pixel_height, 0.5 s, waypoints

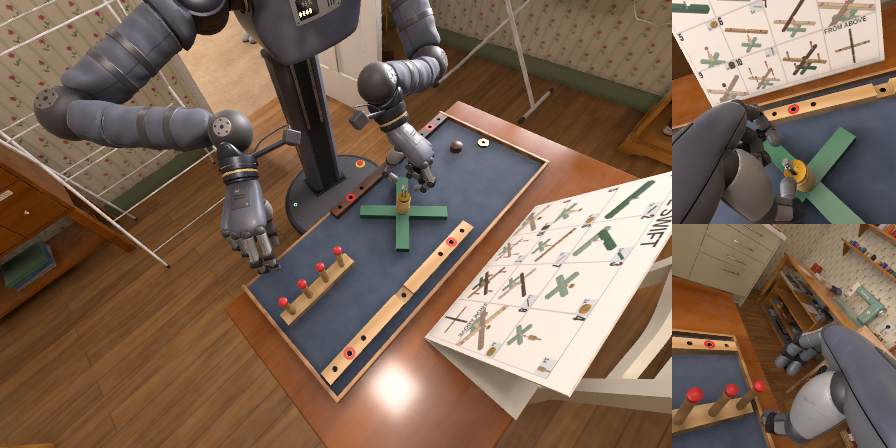R -186 474 239, 9 94 -32, 9 -33 -94, 46, tips 15 16 124, 24 78 125, 6 77 125, -10 40 66, -21 39 60. L 75 541 412, -17 96 -21, -85 -3 52, 22, tips 16 -21 107, 17 -72 108, 6 -44 72, -10 -40 63, -21 -39 57. Base. Camera 659, -12 85 52, 99 14 0

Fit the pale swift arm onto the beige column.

R272252185t500500500i500500500m500500500r500500500l500500500 L404181137500500500501t501500501i500499502m500500503r500500503l500500502
